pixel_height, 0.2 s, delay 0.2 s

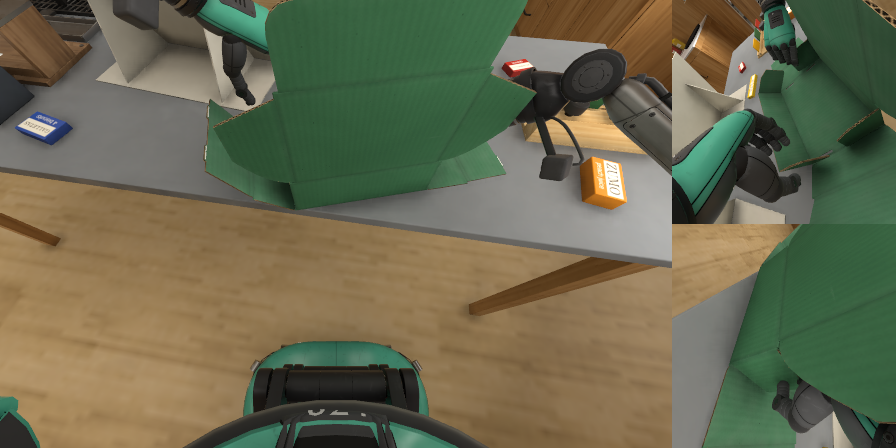R 167 351 337, -7 94 34, -99 -11 8, 0, tips 18 37 106, 19 51 108, 6 45 62, -10 43 56, -22 42 51. L -106 259 360, -9 99 10, -97 -6 -24, 40, tips 15 -19 124, 21 -74 125, 4 -74 125, -12 -75 122, -27 -77 109. Base. Head 0 47. Camera 391, 0 89 46, 100 0 0

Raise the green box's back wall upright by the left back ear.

R425151032501500500501t503521486i505480484m500499500r500500500l500500500 L270106110498500499490t500496500i500505500m500505500r500505500l500505500 B500500500 E501500
